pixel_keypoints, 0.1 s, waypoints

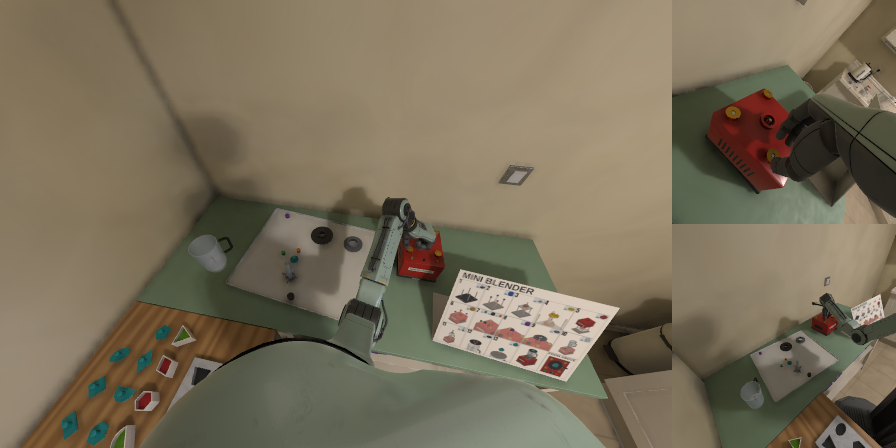R 306 83 884, 0 65 76, 100 -6 5, 31, tips 19 31 149, 31 81 150, 8 81 150, -14 49 79. Base. Head -29 49. Camera 893, 0 -65 -76

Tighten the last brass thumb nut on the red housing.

R589501499574535489585526508t499500500i500500501m500501500r500500500 B500500500 E501500
